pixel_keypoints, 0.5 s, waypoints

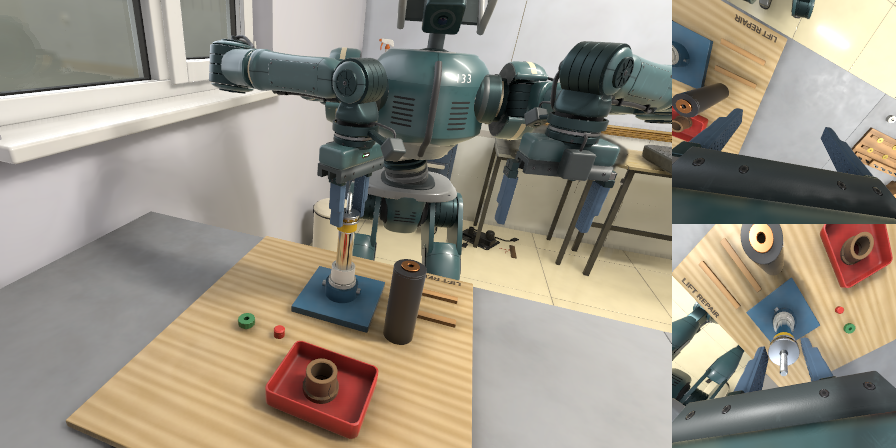R 20 -17 628, -7 89 45, -65 31 -70, 46. L 309 -8 563, -7 89 45, 99 10 -5, 110. Base. Camera 456, 7 -89 -45

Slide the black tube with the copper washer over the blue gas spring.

R518361486524460491497478483 L731373500 B500500500
